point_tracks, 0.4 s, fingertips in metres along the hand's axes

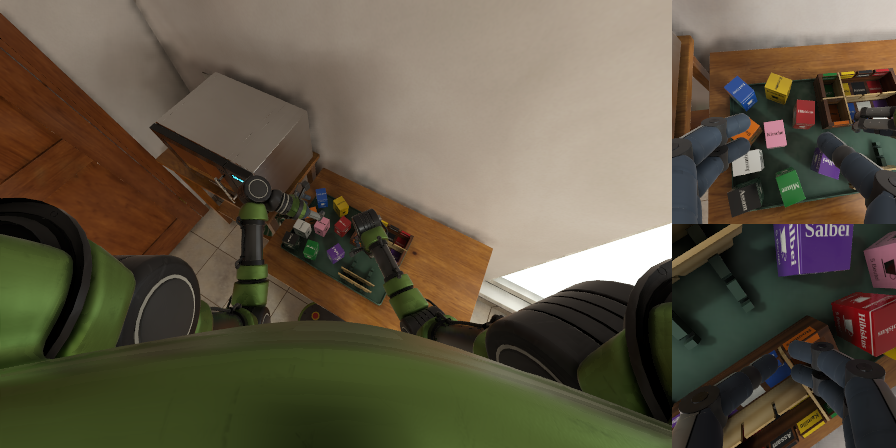R 109 91 959, -12 16 98, -55 -83 7, 9, tips 0 -14 145, 12 12 146, -12 13 146. L -78 -60 816, 40 -7 91, 74 61 -27, 58, tips 0 38 146, 12 -37 146, -12 -37 146. Base. Head 5 66. Camera 1017, 0 -41 -91
0: (369.4, 243.1, 0.842)
1: (363.7, 248.3, 0.958)
2: (359.7, 242.2, 0.960)
3 thumb: (0.000, -0.014, 0.145)
4 index: (0.012, 0.012, 0.146)
5 middle: (-0.012, 0.013, 0.146)
10: (293.2, 205.8, 0.707)
11: (320.7, 212.4, 0.806)
12: (304.6, 199.1, 0.827)
13 thumb: (0.000, 0.038, 0.146)
14 index: (0.012, -0.037, 0.146)
15 middle: (-0.012, -0.037, 0.146)
base: (0.000, 0.000, 0.000)
head: (0.087, 1.152)

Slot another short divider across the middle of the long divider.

0: (358.4, 260.9, 0.816)
1: (354.3, 263.7, 0.933)
2: (354.2, 256.0, 0.936)
4 index: (0.012, 0.013, 0.146)
10: (293.1, 205.7, 0.707)
11: (320.7, 212.3, 0.806)
12: (304.6, 199.0, 0.828)
14 index: (0.012, -0.037, 0.147)
15 middle: (-0.012, -0.037, 0.147)
